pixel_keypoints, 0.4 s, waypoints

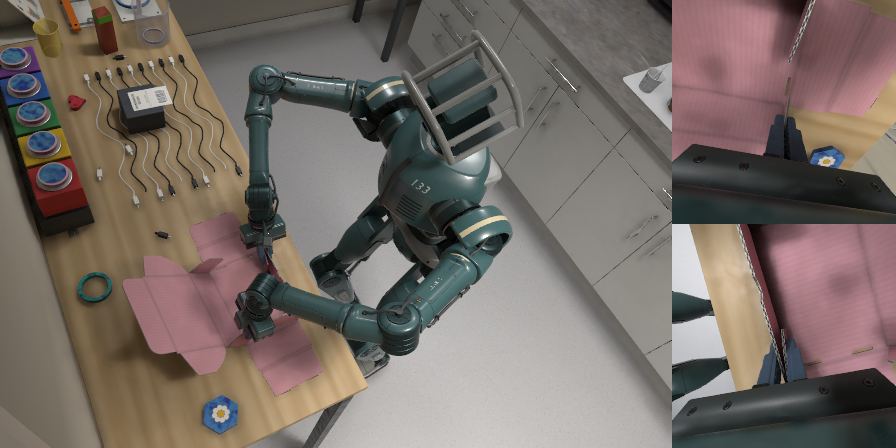R -189 92 1552, -1 76 65, -88 30 -36, 9. L -212 263 1402, -27 58 77, 48 78 -41, 3. Base. Camera 1415, 17 -53 -83

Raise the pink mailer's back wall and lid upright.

R425500499431550497424553499 L444620543422663524419655522 B500500500
